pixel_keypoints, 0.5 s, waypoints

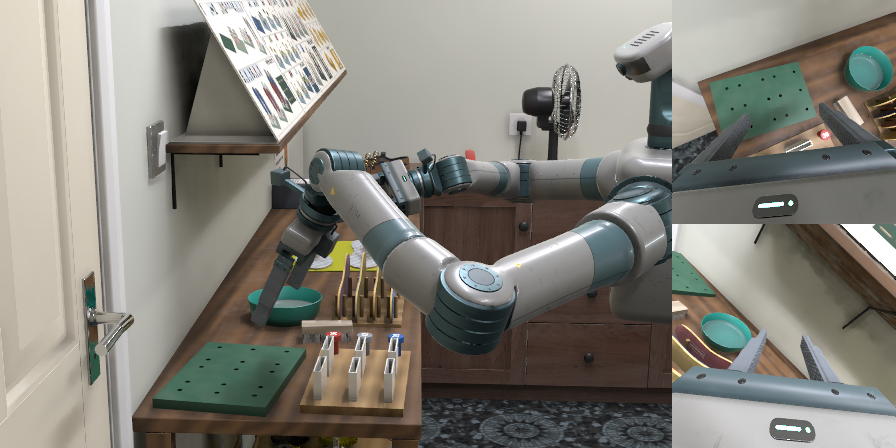R 0 -40 2129, -96 25 -13, -27 -67 69, 64. L -95 123 1689, -37 78 50, 37 -37 85, 128. Base. Camera 1446, -1 -98 -22

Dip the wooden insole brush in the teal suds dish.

R537484423498560428489536439 L468526499460581499423640500 B500500500
